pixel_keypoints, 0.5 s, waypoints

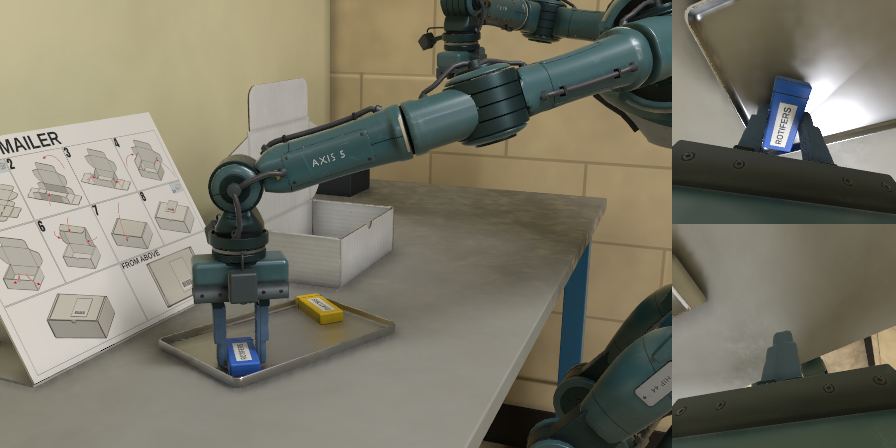R 236 -206 1611, 4 95 31, 56 -28 78, 0. L -115 156 1036, -1 97 23, 98 -4 21, 36. Base. Camera 416, 0 -97 -24

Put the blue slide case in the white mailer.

L401462483425606483382611484 B500500500
